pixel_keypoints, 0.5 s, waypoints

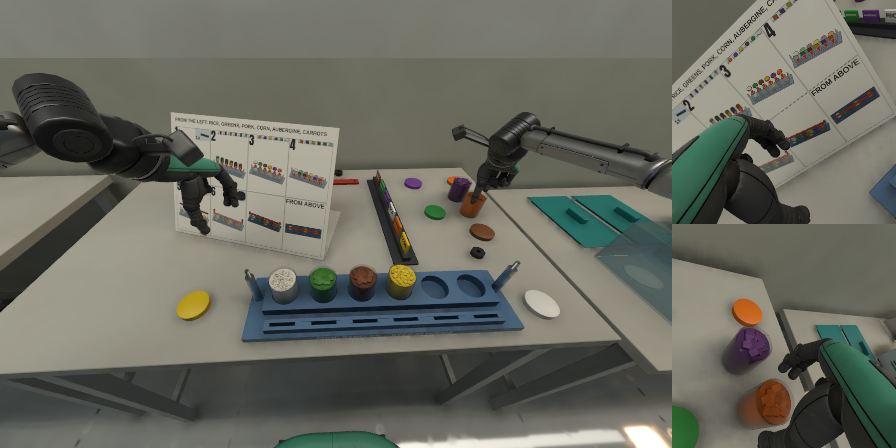R 401 -88 629, 0 74 67, 67 -50 55, 68, tips 15 6 125, 24 88 126, 7 88 125, -10 40 66, -22 39 59. L -219 -20 416, -1 74 67, -22 65 -72, 64, tips 15 -7 125, 24 -86 126, 6 -86 126, -10 -40 66, -22 -39 59. Base. Head -2 34. Camera 436, 1 -74 -68

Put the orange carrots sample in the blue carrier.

R657403526635467540640455507t500517500i500481500m500481500r500500500l500500500 L354390500366507495396462504t500500500i500500500m500500500r500500500l500500500 B500500500 E501499
